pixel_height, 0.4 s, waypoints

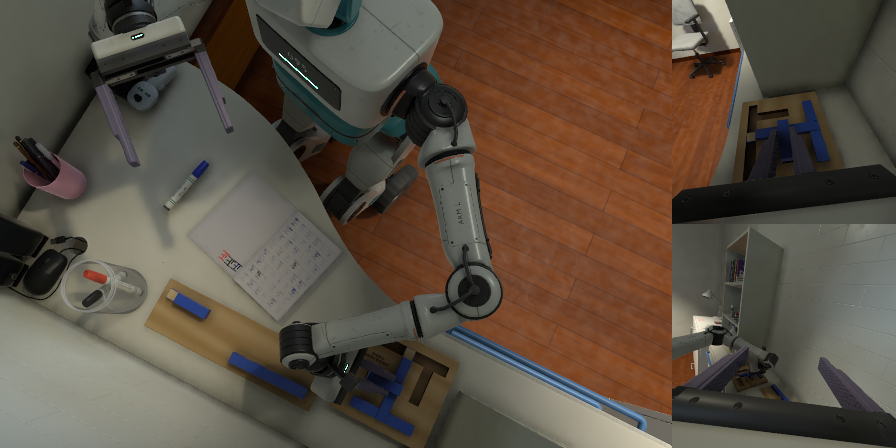R -213 671 251, 39 9 -92, -92 -7 -39, 128. L 110 1039 -125, 63 71 -32, -45 0 -89, 21. Base. Camera 1104, 1 98 19, 100 -1 0

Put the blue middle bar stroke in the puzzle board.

R179139433 L383381052500500500479 B500500500
